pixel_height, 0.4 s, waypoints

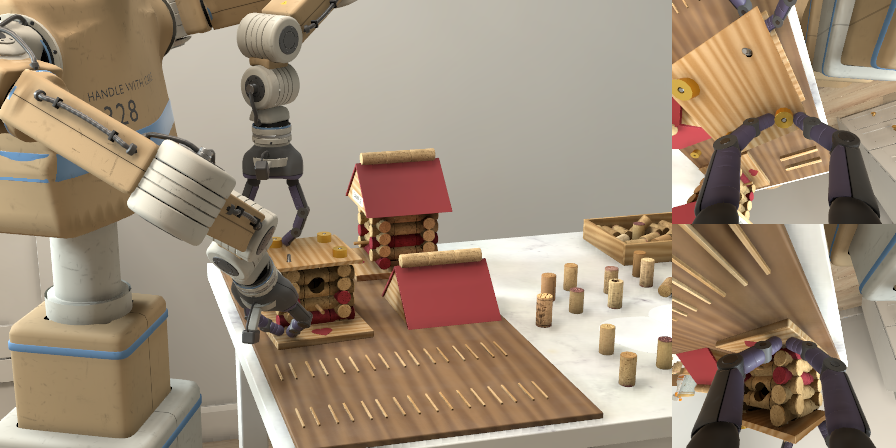R -83 622 1535, 20 75 63, -95 0 30, 4, tips 0 -10 146, 0 10 147. L -100 516 1658, 0 100 0, -99 0 11, 20, tips 0 19 146, 0 -18 146. Base. Camera 658, 0 29 96, 100 1 0

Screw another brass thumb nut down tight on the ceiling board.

R282332030499500501507t500497501i500503501 L274235141500494500512t500506500i500493500 B500500500
